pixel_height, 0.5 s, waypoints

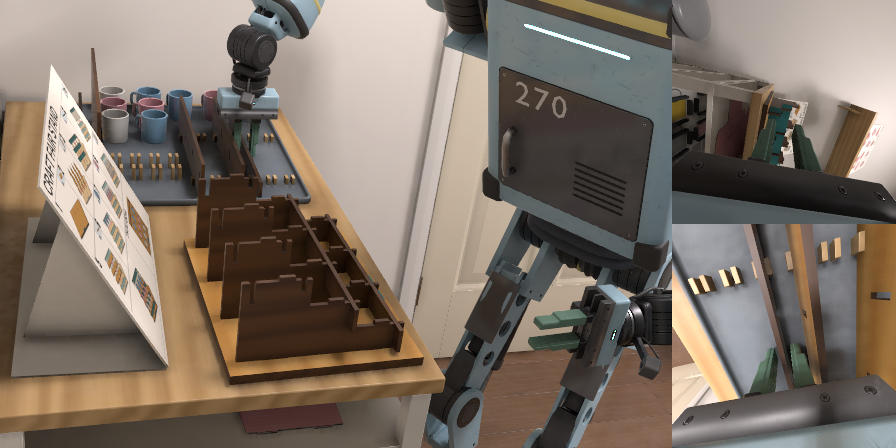R -98 695 1610, 0 100 0, -96 0 -27, 20. L 370 673 1033, -93 -1 -36, 1 -100 0, 24. Base. Camera 724, 5 46 89, 99 -12 0

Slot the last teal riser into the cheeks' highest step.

R243149029500500500480 L541332050 B500500500
